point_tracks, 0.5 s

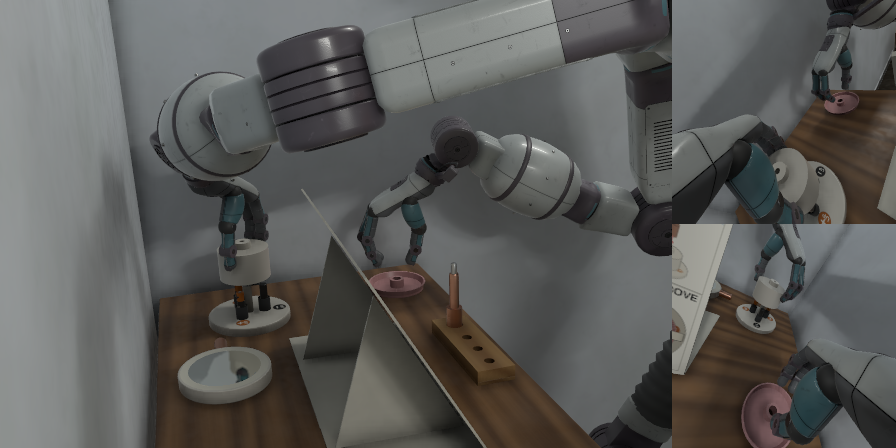R 114 62 1415, 5 95 30, -98 -1 21, 44, tips 21 26 153, 34 90 155, 9 90 154. L -168 46 1294, 7 96 28, -30 29 -91, 84, tips 21 -6 153, 34 -110 154, 9 -110 154. Base. Camera 551, -6 -95 -29
0: (391.4, 195.9, 1.379)
1: (409.3, 255.0, 1.409)
2: (377.1, 254.4, 1.422)
3: (0.021, 0.026, 0.153)
4: (0.034, 0.090, 0.155)
5: (0.009, 0.090, 0.154)
10: (234.5, 183.9, 1.260)
11: (229.2, 258.5, 1.246)
12: (253.4, 239.7, 1.341)
13: (0.021, -0.006, 0.153)
14: (0.034, -0.110, 0.154)
15: (0.009, -0.110, 0.154)
base: (0.000, 0.000, 0.000)

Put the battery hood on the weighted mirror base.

0: (391.3, 195.8, 1.379)
1: (409.3, 255.0, 1.409)
2: (377.0, 254.3, 1.422)
4: (0.034, 0.091, 0.154)
5: (0.009, 0.091, 0.154)
10: (238.0, 214.0, 1.276)
11: (234.4, 286.3, 1.269)
12: (254.8, 268.6, 1.351)
13: (0.023, -0.024, 0.153)
14: (0.033, -0.100, 0.154)
15: (0.009, -0.102, 0.153)
